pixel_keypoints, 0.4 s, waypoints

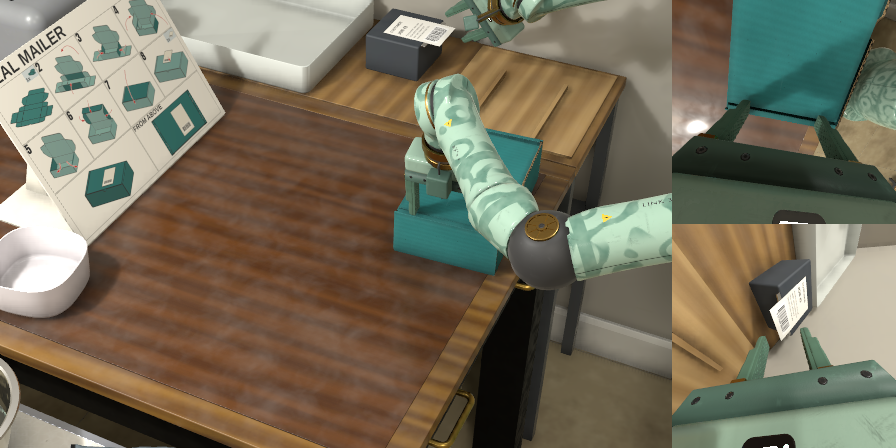R 227 -363 1999, -48 7 87, -57 -78 -25, 45. L 163 -16 1622, 7 67 74, 92 24 -31, 91. Base. Camera 1101, -1 -78 -63

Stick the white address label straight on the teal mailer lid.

R653184515624229514605186514 L607404505646504503572479505 B500500500
